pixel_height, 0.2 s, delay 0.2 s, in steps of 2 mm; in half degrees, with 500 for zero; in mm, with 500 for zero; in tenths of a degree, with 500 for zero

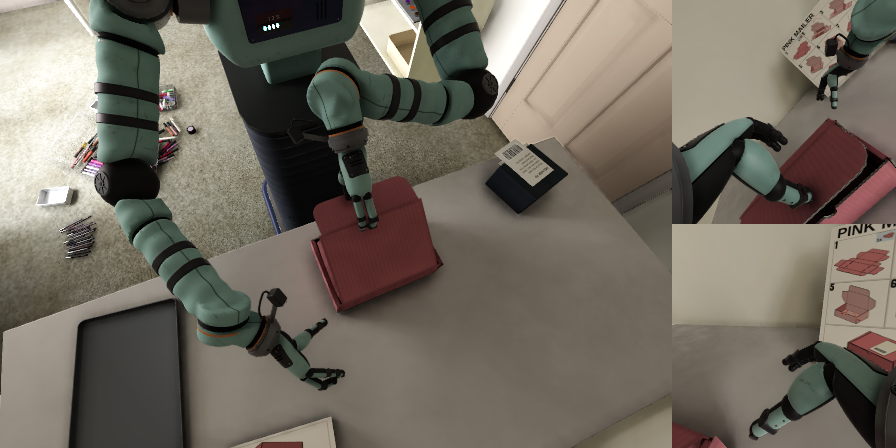R -10 603 17, 72 64 27, 31 5 -95, 79, tips 13 -7 104, 18 85 106, 3 85 105. L 38 496 247, 8 98 -19, -36 21 91, 62, tips 13 -2 104, 18 -76 105, 3 -77 105. Base. Camera 1473, 0 91 40, 100 0 0

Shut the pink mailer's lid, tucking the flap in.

R362336420500488484500t500500501i500500500m500500500 L356209489500500500501t500501500m500500500 B500500500
